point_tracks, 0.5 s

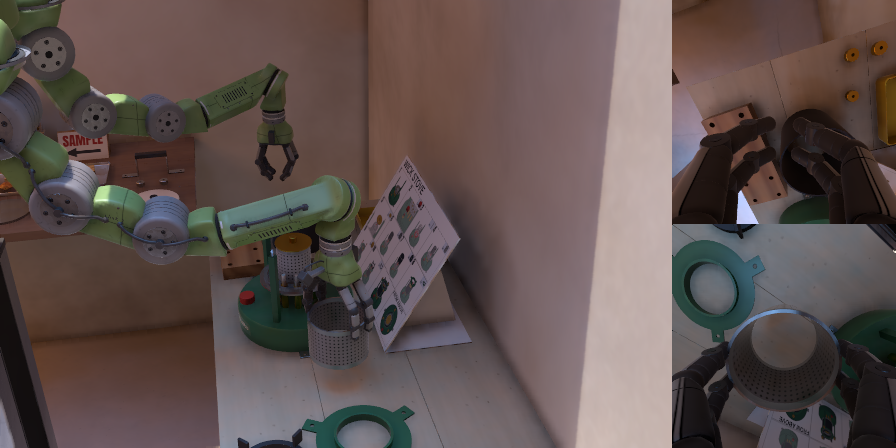R 4 177 1493, 3 88 48, -71 -32 63, 106, tips 19 -62 148, 18 61 148, -18 61 148, -18 -61 148. L -156 -137 2066, 3 88 48, 99 4 -13, 18, tips 18 17 146, 18 -17 146, -18 -16 146, -18 16 146. Base. Camera 1034, -2 -88 -48
0: (335.2, 261.8, 1.436)
1: (361.0, 328.0, 1.454)
2: (314.2, 302.3, 1.533)
3: (0.019, -0.062, 0.148)
4: (0.018, 0.061, 0.148)
5: (-0.018, 0.061, 0.148)
6: (-0.018, -0.061, 0.148)
10: (273.8, 129.8, 2.009)
11: (283.6, 172.0, 2.064)
12: (269.8, 171.6, 2.069)
13: (0.018, 0.017, 0.146)
14: (0.018, -0.017, 0.146)
15: (-0.018, -0.016, 0.146)
16: (-0.018, 0.016, 0.146)
base: (0.000, 0.000, 0.000)

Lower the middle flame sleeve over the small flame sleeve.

0: (318.6, 201.0, 1.451)
1: (341.2, 266.0, 1.474)
2: (301.1, 246.0, 1.544)
3: (0.019, -0.044, 0.150)
4: (0.018, 0.033, 0.149)
5: (-0.018, 0.033, 0.150)
6: (-0.018, -0.033, 0.149)
10: (273.7, 129.8, 2.009)
11: (283.6, 172.0, 2.064)
12: (269.7, 171.6, 2.069)
16: (-0.018, 0.017, 0.146)
